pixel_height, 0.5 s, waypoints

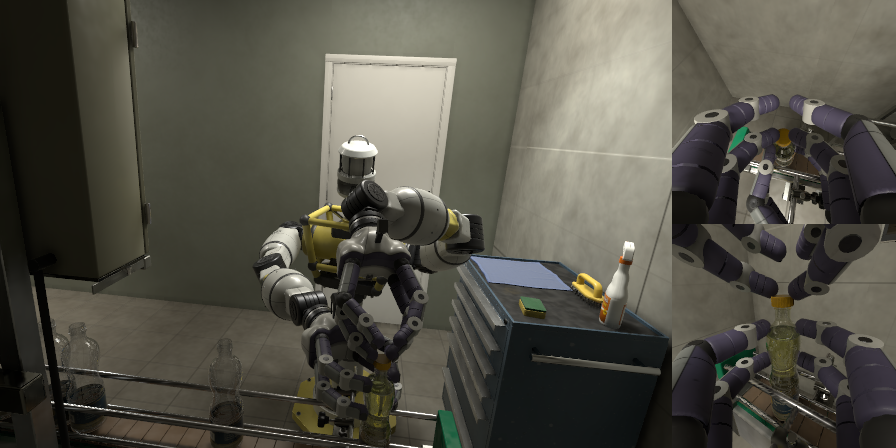R 100 462 569, 44 1 -90, -90 0 -44, 35, tips 29 -31 233, 29 29 233, -29 31 233, -29 -33 233. L 105 349 554, 9 57 -82, -100 1 -10, 14, tips 29 20 234, 29 -20 235, -29 -19 234, -29 21 235. Camera 632, 1 25 97, 100 -6 0

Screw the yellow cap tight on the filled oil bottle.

R375394163501500500485t499515494i503478492m503470489r503530489 L380363247502534501501t500500500i500500500m500498502r500497499
